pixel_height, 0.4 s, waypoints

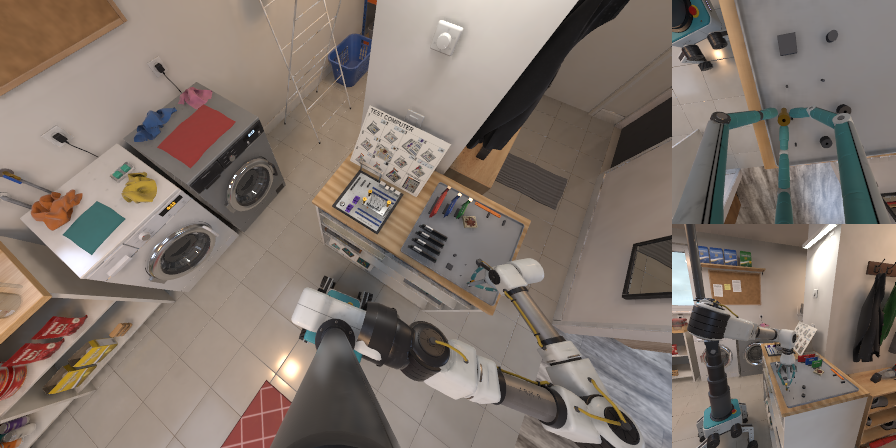R 599 1020 120, 0 100 0, 96 0 30, 21, tips 0 -18 199, 14 8 199, -15 9 199. Base. Camera 1064, -1 93 36, 100 1 0

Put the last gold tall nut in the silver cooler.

R472281044500501500480t500505499i495497500m504498500 B500500500
